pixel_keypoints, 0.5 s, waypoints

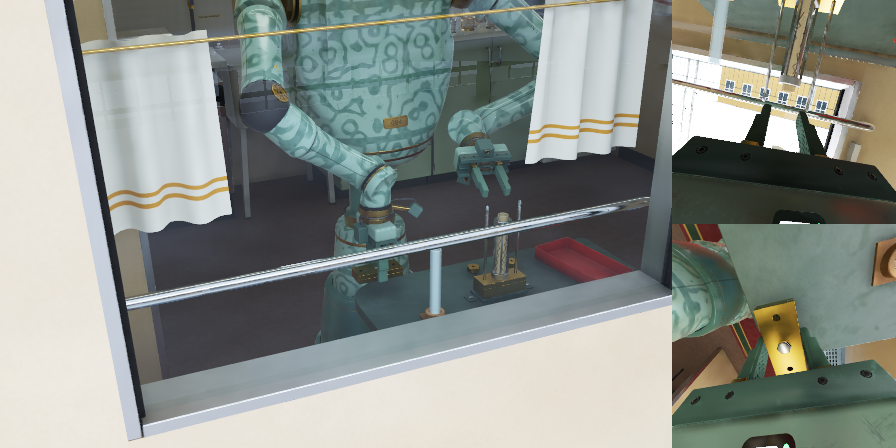R 88 99 1593, 5 91 40, 34 36 -87, 44. L 326 -71 1535, 14 68 -72, 99 -9 11, 35. Base. Camera 778, -4 -92 -40

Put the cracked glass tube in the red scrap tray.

R539490499536560497545575502 L647423485677477485651482484 B500500500
